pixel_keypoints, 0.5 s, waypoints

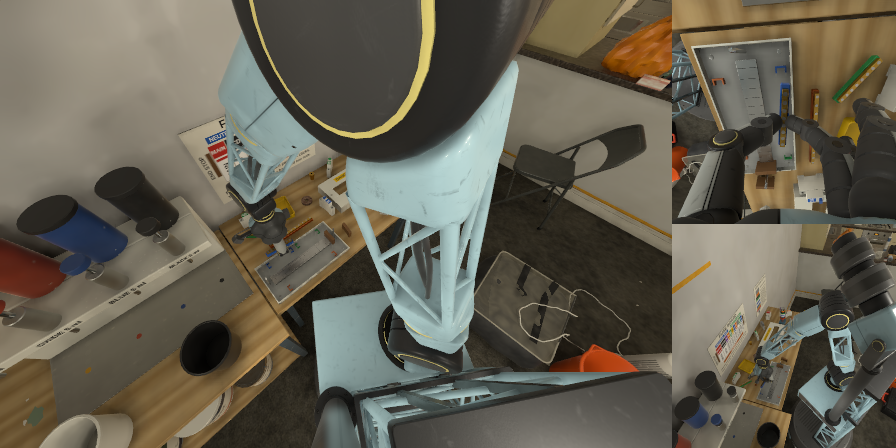R -191 67 744, -1 52 85, -55 -71 43, 2, tips 0 -14 175, 30 98 175, 0 11 178, -30 94 176. Camera 756, 0 -55 -83

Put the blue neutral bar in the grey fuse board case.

R433516555442542551440539544t500510496i500500500m500483493r500500500
